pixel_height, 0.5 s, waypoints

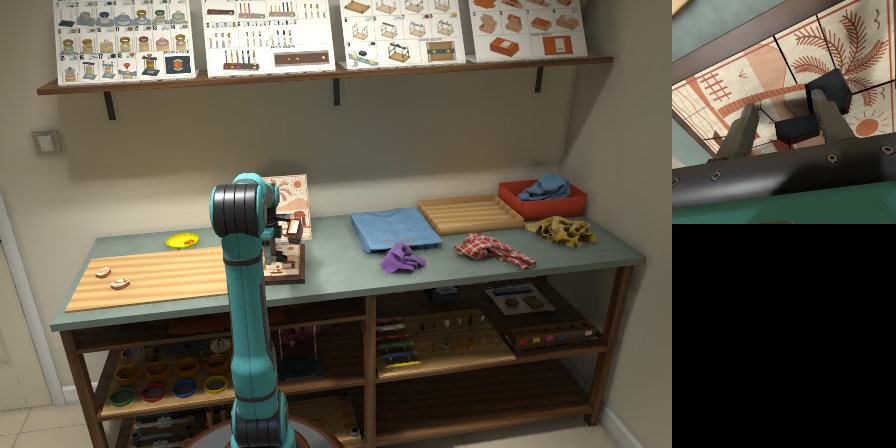R -250 867 1634, 0 100 0, 12 0 99, 58. Base. Camera 905, -1 42 91, 100 3 0

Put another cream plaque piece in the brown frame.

R266250060501498501499 B500500500
